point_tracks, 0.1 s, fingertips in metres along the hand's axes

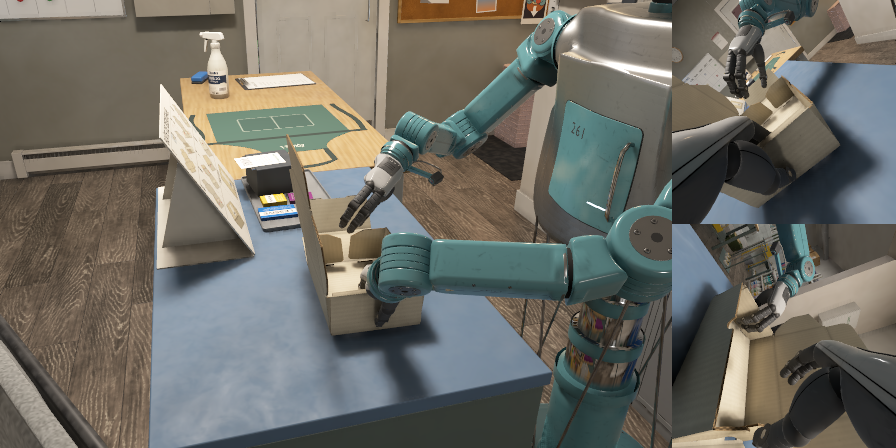R 36 -3 1065, -55 81 23, -26 10 -96, 70, tips 15 4 125, 21 89 125, 4 89 125. L 69 153 914, -3 83 56, 27 55 -79, 4, tips 15 -47 123, 22 -65 125, 4 -67 124. Base. Camera 1430, 0 -89 -45
0: (391.0, 168.2, 1.037)
1: (359.8, 219.2, 1.108)
2: (348.6, 223.8, 1.022)
3 thumb: (0.015, 0.004, 0.125)
4 index: (0.021, 0.089, 0.125)
5 middle: (0.004, 0.089, 0.125)
10: (384.0, 259.5, 0.846)
11: (380.7, 323.8, 0.904)
12: (375.7, 313.7, 0.923)
13 thumb: (0.015, -0.047, 0.123)
14 index: (0.022, -0.065, 0.125)
15 middle: (0.004, -0.067, 0.124)
base: (0.000, 0.000, 0.000)

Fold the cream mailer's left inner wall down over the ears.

0: (391.3, 163.3, 1.030)
1: (366.9, 219.1, 1.099)
2: (349.4, 220.1, 1.016)
3 thumb: (0.015, 0.004, 0.124)
10: (384.0, 259.5, 0.846)
11: (380.3, 323.0, 0.906)
12: (376.1, 314.4, 0.922)
13 thumb: (0.018, -0.067, 0.113)
14 index: (0.020, -0.049, 0.120)
15 middle: (0.004, -0.060, 0.121)
